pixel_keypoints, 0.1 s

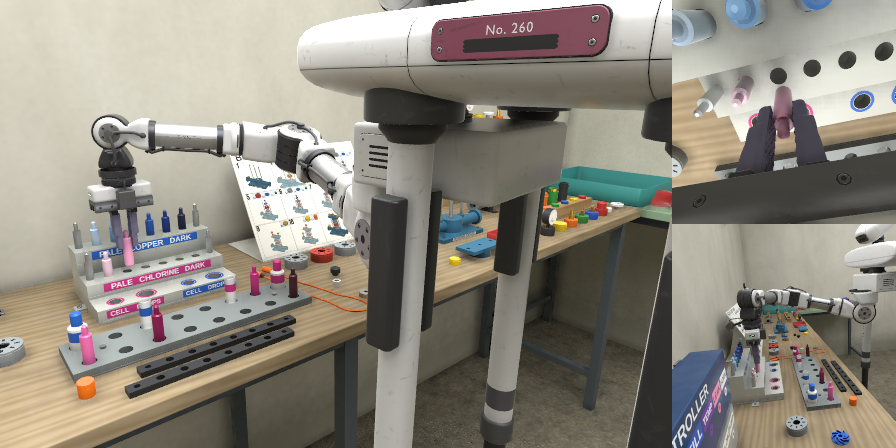R -431 36 1006, 1 96 27, 78 -18 60, 17. Base. Camera 1292, 0 -96 -28

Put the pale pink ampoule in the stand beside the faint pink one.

R282443510281529513297525509 B500500500
